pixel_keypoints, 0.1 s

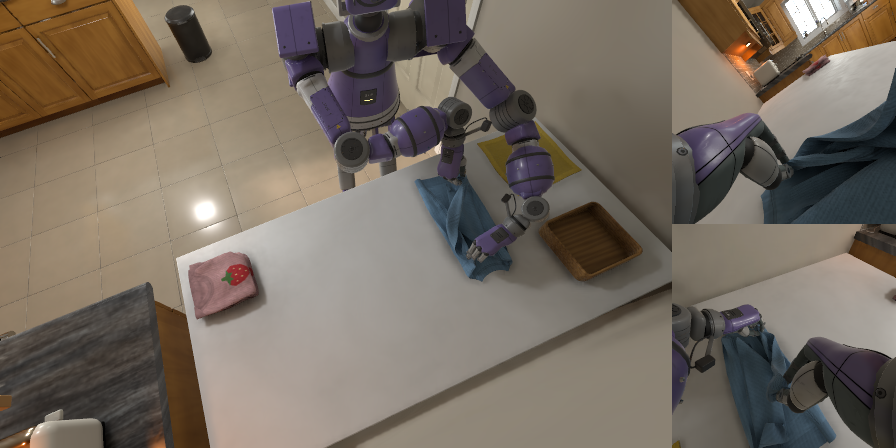R 387 -141 1014, 58 28 76, -46 89 2, 0, tips 13 41 123, 16 56 124, 7 45 63, -11 43 56. L 426 99 1032, -17 60 78, 84 -32 43, 0, tips 16 -41 123, 17 -56 125, 7 -45 63, -10 -43 56. Base. Camera 1833, -9 -47 -88

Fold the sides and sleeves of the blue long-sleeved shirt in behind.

R611405510625426507622434508t507532483i507468481m500500501r500499500 Lt504468483i506531482m500500500r500500500
